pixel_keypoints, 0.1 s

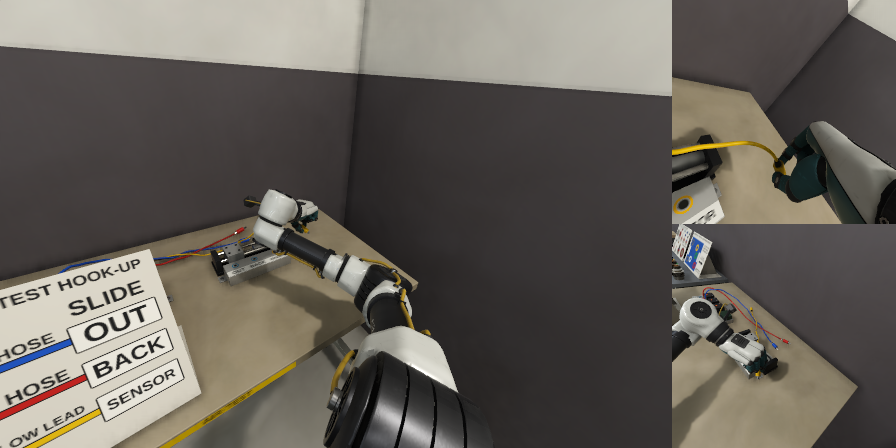R -108 9 814, 6 66 75, 33 -72 61, 3, tips 15 34 124, 16 59 126, 7 45 63, -10 43 56, -22 42 51. Base. Head -67 29. Camera 562, 6 -85 -52

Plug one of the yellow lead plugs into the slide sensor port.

R455469484457510492459506485t501515495i502485495m500500500r500500500l500500500 B500500500 E501500
